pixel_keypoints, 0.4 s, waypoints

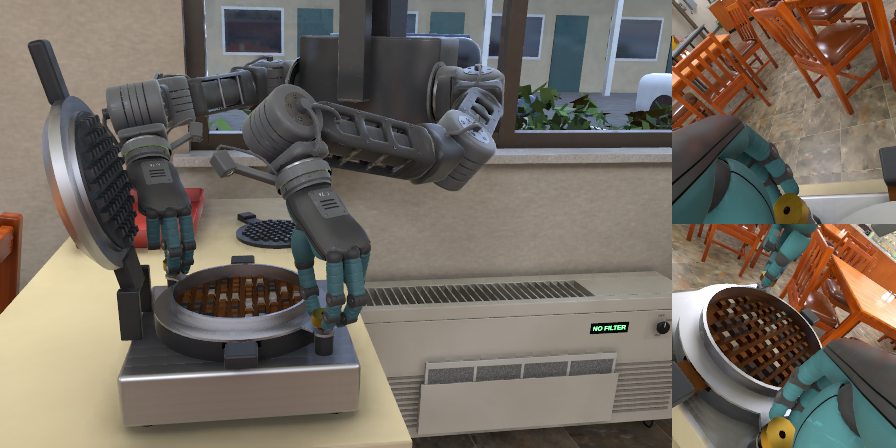R -220 50 821, -2 96 29, 47 27 -84, 22, tips 15 26 124, 24 64 125, 6 63 125, -10 43 56. L -12 98 673, -1 96 29, -62 -24 75, 22, tips 15 -27 124, 24 -64 125, 6 -64 125, -10 -43 56. Base. Camera 1261, 2 -96 -29

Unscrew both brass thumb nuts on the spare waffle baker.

R333425499344544506332563493t501497500i500503500m500503500r500500500 L489476498487616510488645488t500503500i500496500m500497500r500502500 B500500500
